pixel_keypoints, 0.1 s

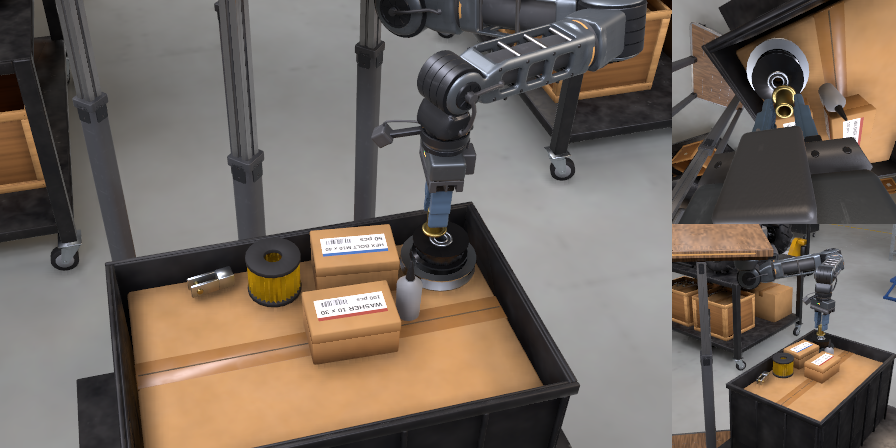R 150 -19 1327, -1 76 65, 8 65 -76, 28. Camera 2028, 0 -76 -65

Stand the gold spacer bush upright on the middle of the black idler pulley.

R613384508604473500606486516
